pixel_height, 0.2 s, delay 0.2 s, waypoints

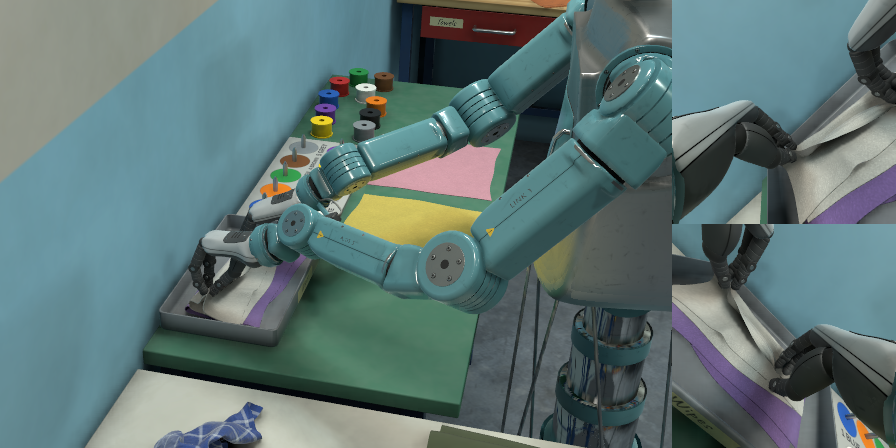R -107 891 1450, -17 98 3, -97 -18 15, 17, tips 15 31 124, 21 63 126, 4 63 125. L -183 862 1312, -36 93 12, 88 38 -30, 0, tips 14 -38 125, 22 -50 126, 4 -50 126. Base. Camera 917, 1 49 87, 100 -2 0

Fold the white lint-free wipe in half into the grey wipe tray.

R262257020500500500501t500500500i500499500m500500500 L209284055t503481492i498513494m501507496 B500501500
